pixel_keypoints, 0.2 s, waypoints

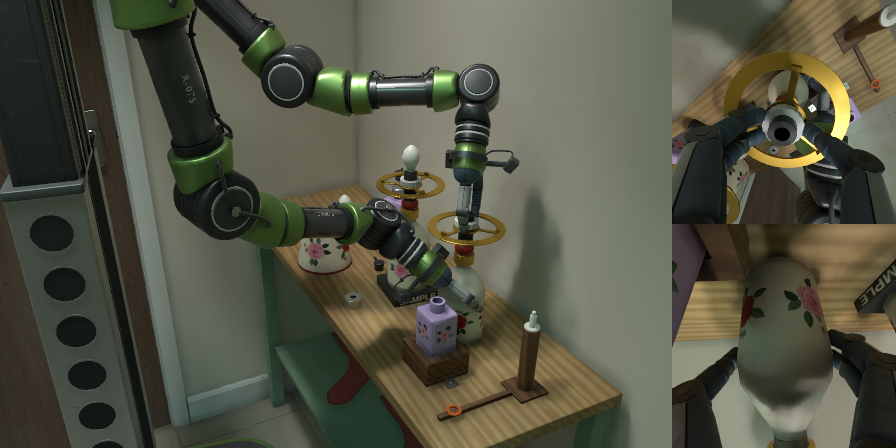R 244 138 1278, 61 50 61, -48 -38 79, 84, tips 0 -51 145, 12 50 146, -12 50 147. L 243 -11 1207, 5 87 50, -33 48 -81, 35, tips 0 26 145, 12 -26 146, -12 -25 146. Base. Camera 792, -3 -90 -44

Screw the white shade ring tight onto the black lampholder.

R590561501637618505608587496t500530496i500476498m500476498 L630401503620494511636485489t500482495i500515496m500511497 B500500500
